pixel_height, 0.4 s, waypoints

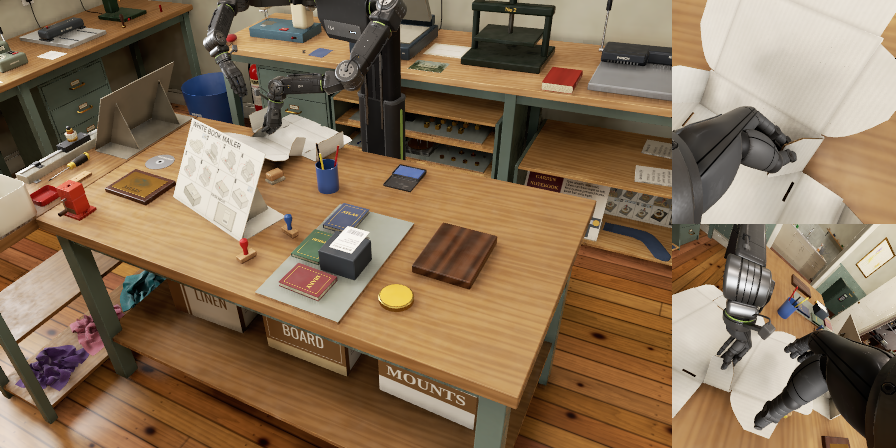R -455 910 2220, 0 100 0, 63 0 -78, 81, tips 13 -10 103, 18 89 104, 3 89 106, -10 90 102, -24 88 86. L -378 1089 2223, -50 73 46, -16 -60 79, 0, tips 14 -34 104, 19 -44 106, 2 -41 103, -10 -39 101, -24 -40 92. Base. Camera 1155, -4 58 81, 100 7 0

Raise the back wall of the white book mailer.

R237089245500500500500t500500500i499500500m500500500r500500500l501499500 L259137064502468505500t500467480i497519491m502512493r500501500l500500500 B500500500
